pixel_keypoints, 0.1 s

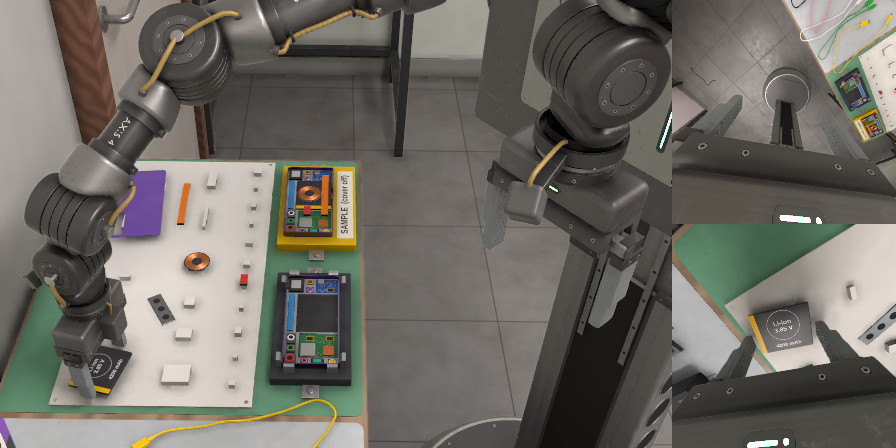R -327 196 1171, -1 75 67, 26 -64 72, 85. L 182 40 725, -1 74 67, -63 -52 57, 110. Base. Camera 957, 1 -74 -67

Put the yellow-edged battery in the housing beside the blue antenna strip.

R253621501250752501285667501 L735404500 B500500500
